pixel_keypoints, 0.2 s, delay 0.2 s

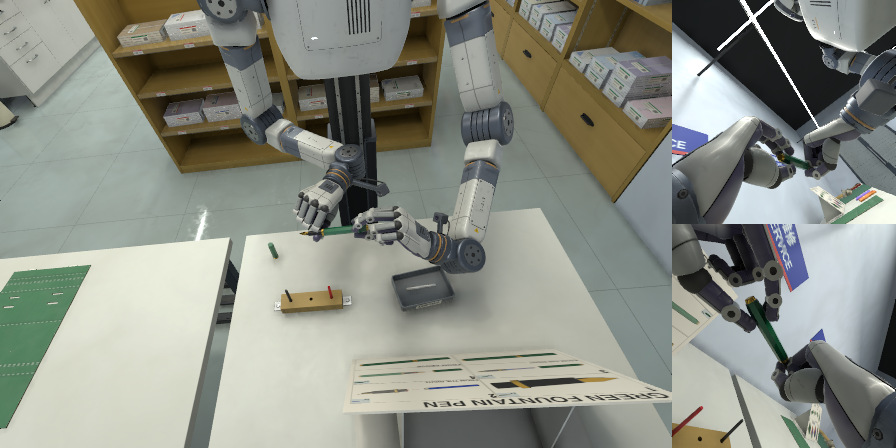R -60 33 716, -44 90 8, -21 -2 -98, 0, tips 34 65 104, 20 42 63, 6 40 64, -10 38 59, -22 37 55. L 48 10 675, -97 12 21, 24 68 69, 10, tips 15 -33 125, 24 -59 126, 6 -58 126, -10 -40 66, -21 -39 60. Base. Camera 755, -11 -64 -76

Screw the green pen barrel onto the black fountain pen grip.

R496446500t495516479i500501501m500500500r500500500l501500500 L583494503523513489522499511t502479493i498511496m500506497r500500497l501500497 B500500500
